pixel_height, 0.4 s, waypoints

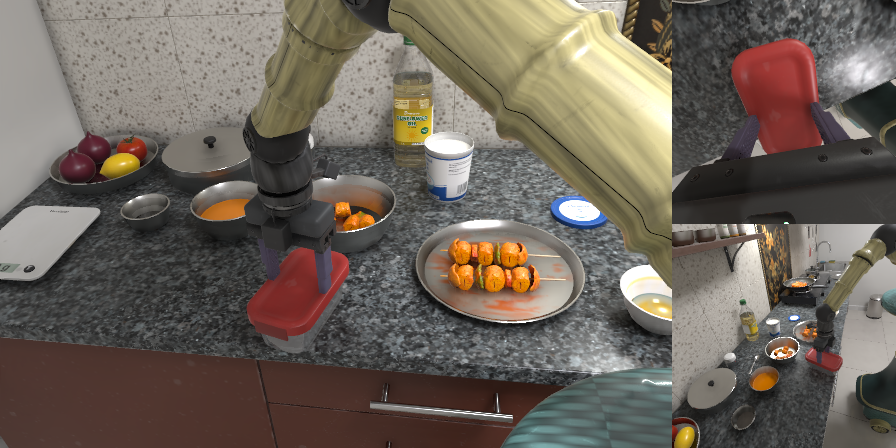R -92 504 615, 0 100 0, 90 0 -43, 72. Camera 583, -4 56 83, 100 8 0

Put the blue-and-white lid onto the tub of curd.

R332244113505497498538
